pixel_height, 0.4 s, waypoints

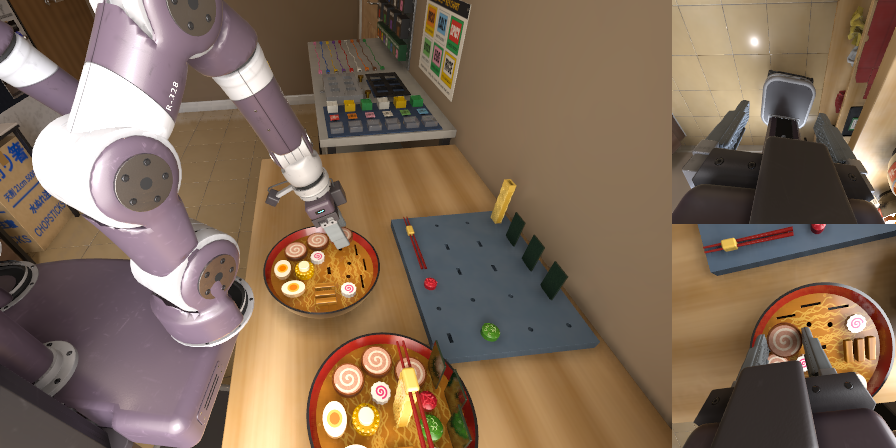R -7 475 505, 35 94 4, 10 0 -100, 49. L -442 490 597, 0 100 0, 99 0 -10, 94. Base. Camera 594, -2 67 75, 100 3 0

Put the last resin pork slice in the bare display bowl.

R338235106500500501490 L156213104500500500500 B500500500
